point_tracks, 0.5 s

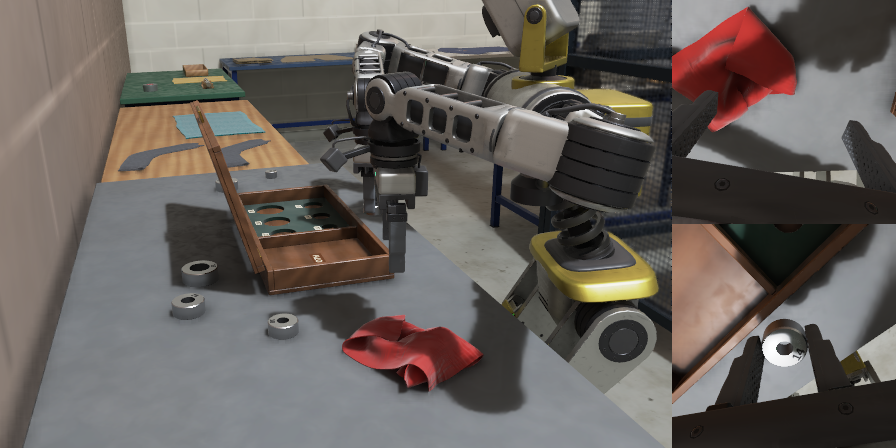R 71 -41 1262, 3 94 34, 26 -33 91, 37. L 80 32 912, 2 94 34, 0 -34 94, 110. Base. Camera 470, -2 -94 -34
0: (370.6, 141.3, 1.221)
1: (368.2, 206.5, 1.236)
2: (374.3, 197.6, 1.288)
10: (392.8, 162.6, 0.872)
11: (388.5, 229.6, 0.974)
12: (396.2, 263.9, 0.851)
base: (0.000, 0.000, 0.000)

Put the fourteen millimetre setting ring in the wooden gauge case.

0: (327.4, 132.5, 1.307)
1: (326.2, 192.8, 1.326)
2: (332.2, 186.3, 1.369)
10: (392.8, 162.7, 0.872)
11: (388.6, 229.8, 0.974)
12: (396.3, 264.0, 0.851)
